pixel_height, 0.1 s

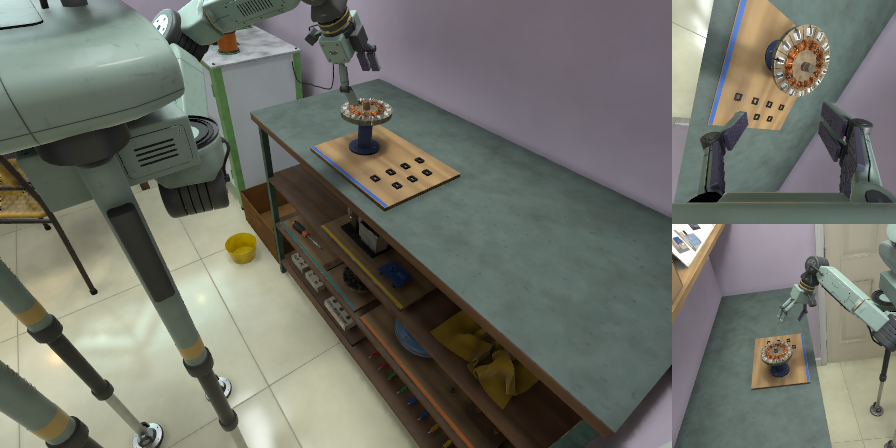R 59 304 824, 38 87 32, 41 -47 78, 90. Base. Camera 545, 0 67 75, 100 0 0

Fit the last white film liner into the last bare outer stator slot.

done
